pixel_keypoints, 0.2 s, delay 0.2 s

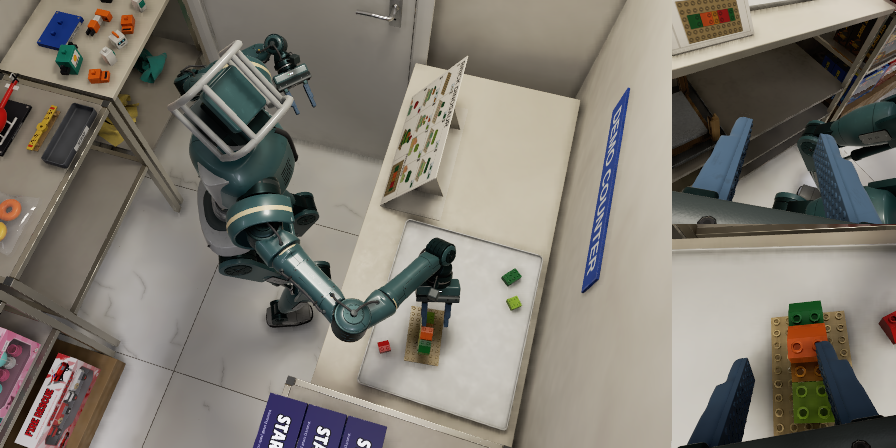R 264 259 1632, 0 91 42, -100 -3 6, 46. L -97 -364 1905, 42 90 10, -89 43 -14, 46. Base. Camera 1741, -5 -40 -92

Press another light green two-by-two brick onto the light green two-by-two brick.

R609598481627651483603661478 L452271500 B500500500
